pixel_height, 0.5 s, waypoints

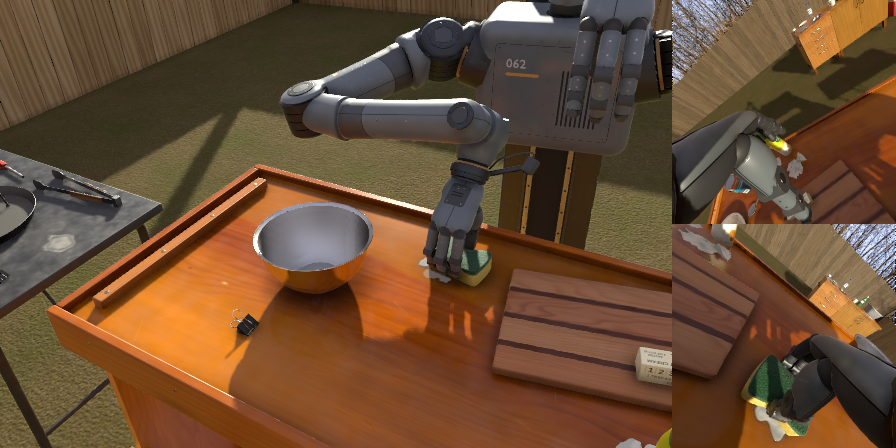R 165 647 828, 1 100 -1, -59 0 -81, 41, tips 17 16 124, 26 75 125, 6 73 125, -15 70 122. L 270 276 657, 0 100 0, 41 0 91, 96, tips 17 13 122, 29 -106 123, 6 -107 125, -18 -107 121. Camera 670, -4 56 83, 100 7 0

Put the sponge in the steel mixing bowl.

R452263022501500501486t499507499i500496500m500498500r500498500 L591085394
